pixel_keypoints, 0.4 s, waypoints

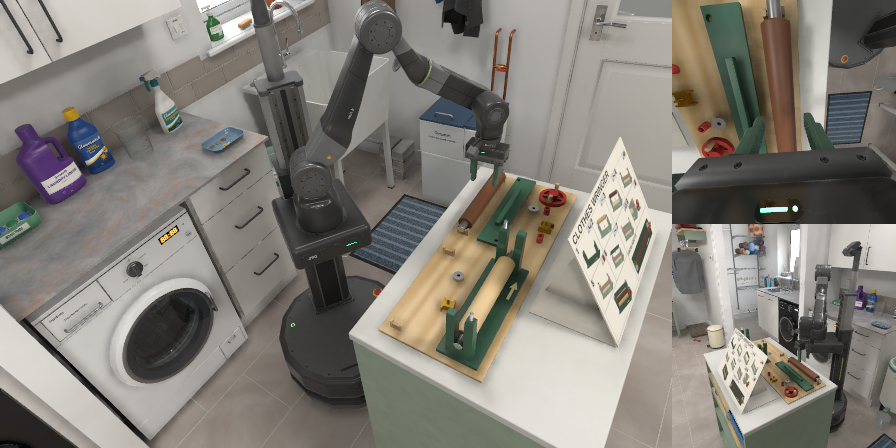R 440 -134 1309, 14 74 66, -80 -30 52, 54. Base. Camera 937, -15 -74 -66

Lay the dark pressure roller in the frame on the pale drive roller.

R647410537657464535633455534
